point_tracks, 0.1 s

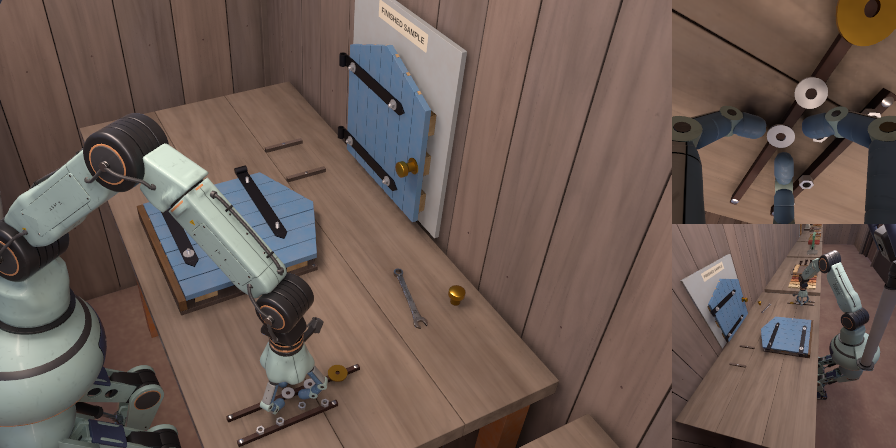R -88 320 1261, -2 76 65, 44 59 -68, 35, tips 0 -26 132, 22 13 133, -22 13 133. Base. Camera 1070, 2 -76 -65
0: (286.0, 353.7, 1.184)
1: (282.0, 383.8, 1.280)
2: (293.7, 406.3, 1.242)
3: (0.000, -0.026, 0.132)
4: (0.022, 0.013, 0.133)
5: (-0.022, 0.013, 0.133)
base: (0.000, 0.000, 0.000)

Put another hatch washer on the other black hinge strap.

0: (286.0, 353.7, 1.184)
1: (282.2, 384.1, 1.280)
2: (293.6, 405.9, 1.243)
3: (0.000, -0.023, 0.132)
4: (0.020, 0.011, 0.133)
5: (-0.020, 0.011, 0.133)
